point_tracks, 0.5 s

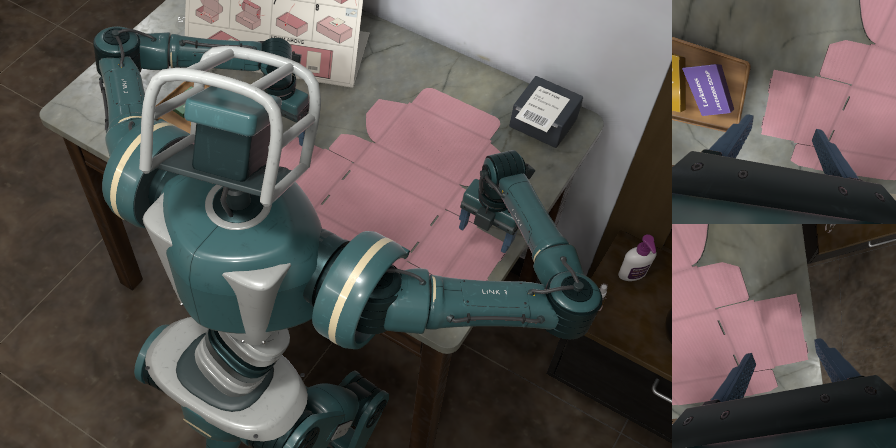R 292 20 1785, -3 56 83, 83 47 -29, 83. L -108 -199 1939, 5 60 80, 83 42 -37, 83. Base. Camera 1569, -1 -58 -82
0: (494.4, 197.8, 1.685)
1: (461.1, 221.1, 1.800)
2: (507.1, 245.9, 1.770)
10: (279.2, 89.4, 1.844)
11: (304.3, 139.1, 1.920)
12: (265.3, 120.9, 1.958)
base: (0.000, 0.000, 0.000)

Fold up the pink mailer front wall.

0: (492.0, 207.8, 1.708)
1: (459.3, 230.1, 1.822)
2: (504.7, 254.8, 1.792)
10: (280.4, 100.1, 1.866)
11: (305.2, 148.7, 1.943)
12: (266.7, 130.4, 1.981)
base: (0.003, 0.000, 0.000)
